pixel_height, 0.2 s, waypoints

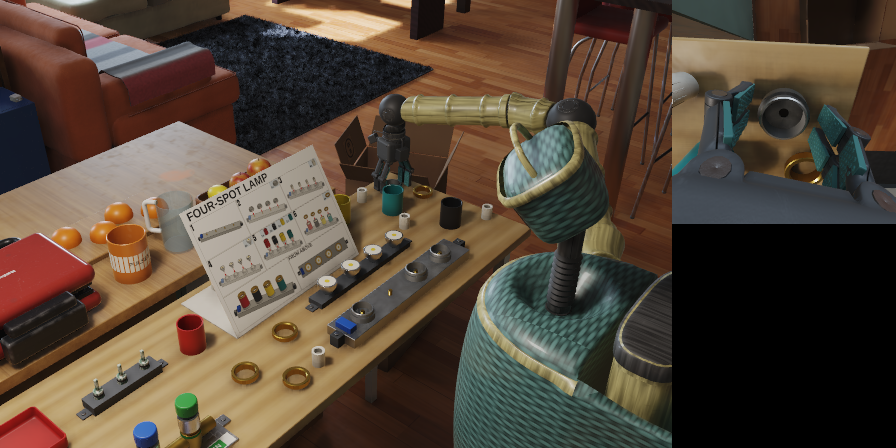R 155 1100 1941, 1 100 0, 82 -1 57, 75. Base. Camera 1120, 0 54 84, 100 1 0

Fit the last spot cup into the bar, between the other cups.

R392182021500501500460 B500500500
